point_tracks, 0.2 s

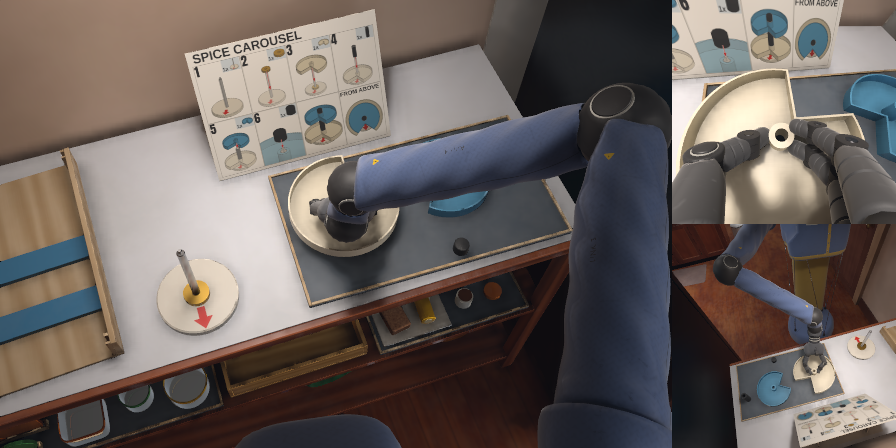R 21 -49 1495, 1 -16 99, 100 -9 -2, 22, tips 0 -28 176, 15 16 178, -15 16 178. Base. Camera 1339, 0 -51 -86
0: (345.0, 208.0, 1.377)
1: (335.0, 201.0, 1.496)
2: (354.4, 199.3, 1.495)
3: (0.000, -0.028, 0.176)
4: (0.015, 0.016, 0.178)
5: (-0.015, 0.016, 0.178)
base: (0.000, 0.000, 0.000)

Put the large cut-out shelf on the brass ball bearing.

0: (341.5, 205.6, 1.360)
1: (335.1, 198.3, 1.479)
2: (347.8, 197.2, 1.479)
3: (0.000, -0.007, 0.168)
4: (0.015, -0.001, 0.171)
5: (-0.015, -0.002, 0.171)
